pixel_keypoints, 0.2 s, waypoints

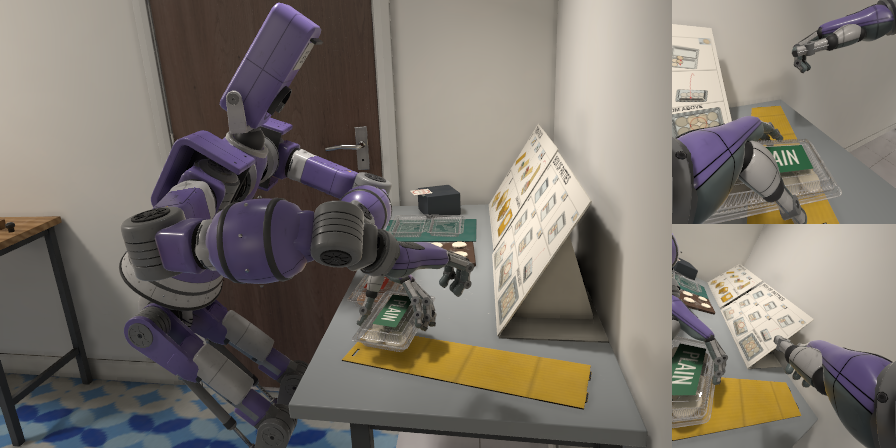R 149 121 858, 35 83 42, 82 -50 30, 0, tips 64 96 80, 23 80 105, 4 84 111, -13 78 106. L 95 179 1025, -13 96 -26, -90 -1 44, 96, tips 13 5 125, 23 -109 121, 1 -111 121, -13 -122 112. Base. Camera 545, -9 -95 -30

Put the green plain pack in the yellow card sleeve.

R572520500t501500499i500500501m500500500r500500499 L553567495520657494572666497t499490502i499502500m501506501r500501500 B500500500
